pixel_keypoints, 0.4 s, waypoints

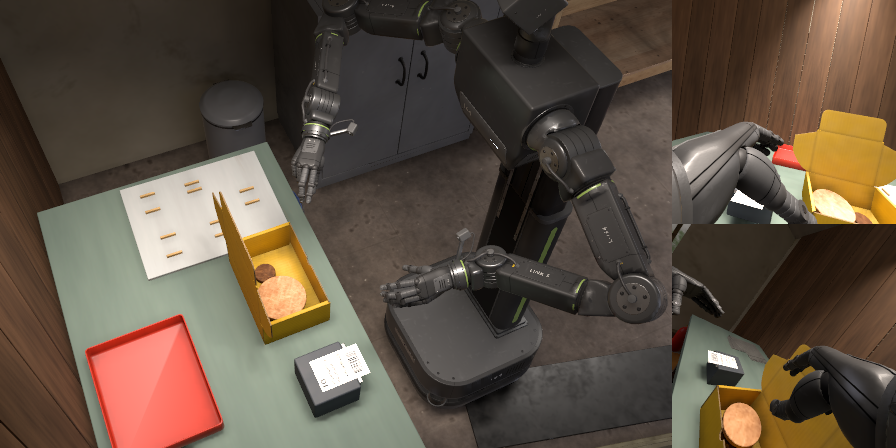R -54 -74 1631, -6 92 40, -25 37 -90, 46, tips 11 28 105, 18 87 105, 4 88 105, -8 36 48, -17 35 43. L 127 116 1533, -82 -1 57, 53 -42 74, 81, tips 13 10 103, 18 -89 104, 3 -90 105, -11 -90 102, -24 -88 86. Base. Camera 1547, 3 -58 -82

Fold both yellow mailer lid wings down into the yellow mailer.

R478374500479444498472456502t499500500i500500500m500500500r500500500l500500500 L609586501569564501547599502 B500500500
